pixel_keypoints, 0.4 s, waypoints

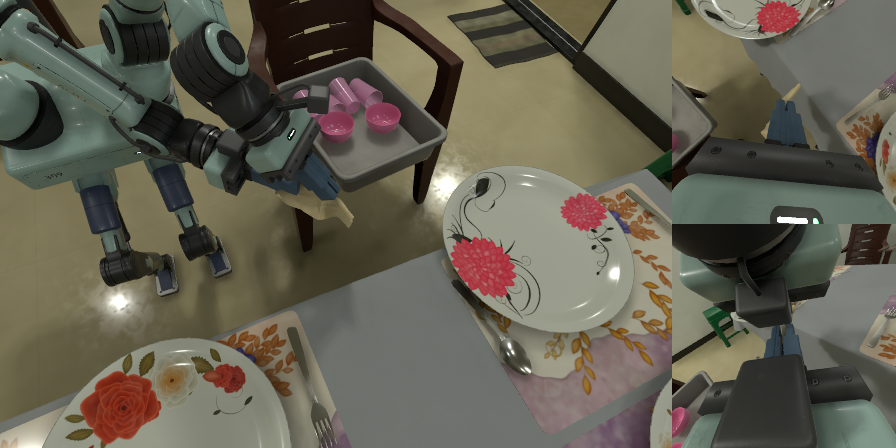R -64 -64 561, 93 37 -4, -35 83 -43, 6. L -13 -51 544, 56 57 60, -38 82 -42, 2. Camera 1333, 2 -50 -87

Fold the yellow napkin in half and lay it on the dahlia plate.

R385393500463419506452452494 L436360500488454502492441498
